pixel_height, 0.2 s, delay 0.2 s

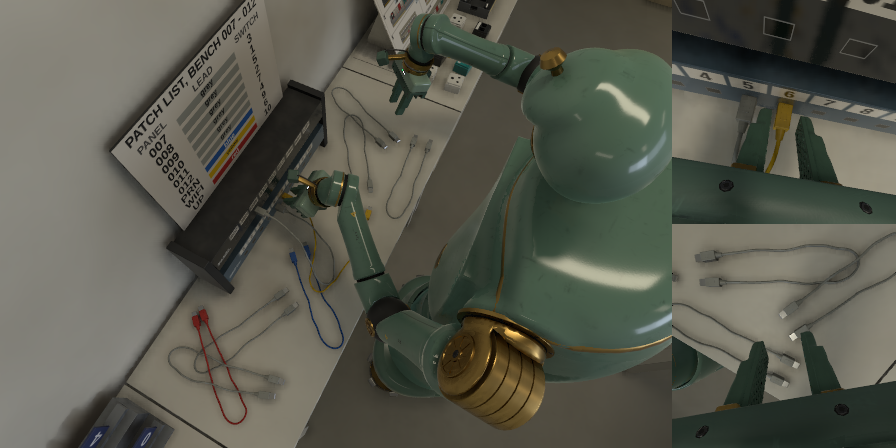R 145 824 709, -23 97 -8, -29 1 96, 33. L -129 910 487, -62 72 32, 46 1 89, 25. Base. Camera 998, -2 91 41, 100 2 0

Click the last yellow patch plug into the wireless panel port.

R396103175 L310199119500525500500
